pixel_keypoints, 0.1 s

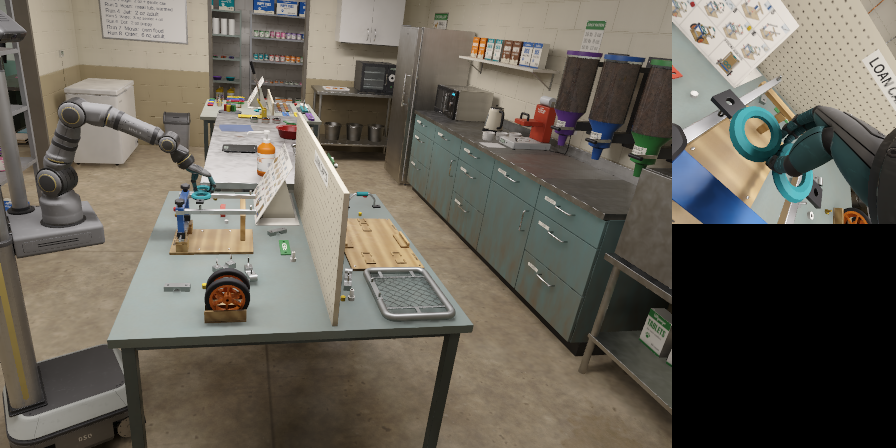R -499 -121 1803, -7 92 38, 97 -2 23, 29, tips 13 22 104, 17 63 105, 3 64 105. Base. Camera 831, 8 -92 -38

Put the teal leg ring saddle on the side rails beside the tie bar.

R366407501362453502371453500t501510498i500494499m500496499 B500500500
